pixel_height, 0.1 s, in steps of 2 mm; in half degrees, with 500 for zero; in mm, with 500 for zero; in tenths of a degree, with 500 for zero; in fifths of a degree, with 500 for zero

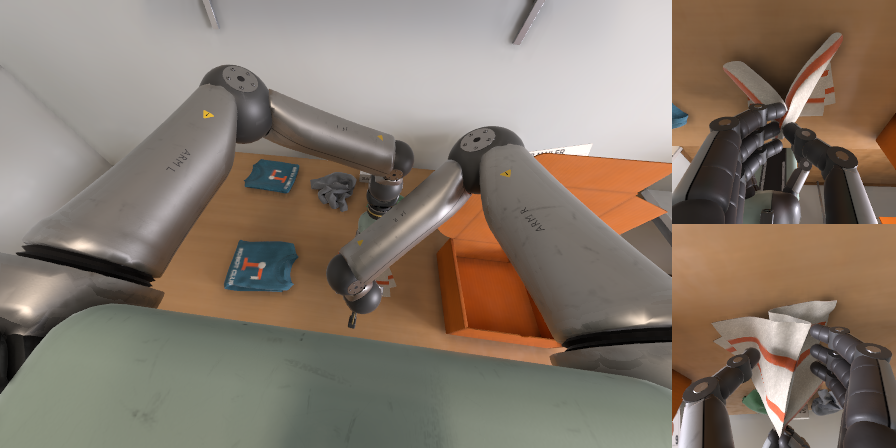R 71 671 209, 8 93 36, -98 0 20, 53, tips 0 -35 145, 23 36 147, 0 36 147, -23 36 147. L 100 606 295, -5 97 -24, 98 0 -20, 1, tips 0 8 144, 23 -8 146, 0 -11 146, -23 -7 146. Base. Head 7 57. Camera 1564, 0 84 54, 100 0 0

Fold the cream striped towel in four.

R359284447500500500499t500502500i500499500m500499500r500498500 L369249479500500500499t500498499i500500499m500502499r500500499 B500500500 E500500
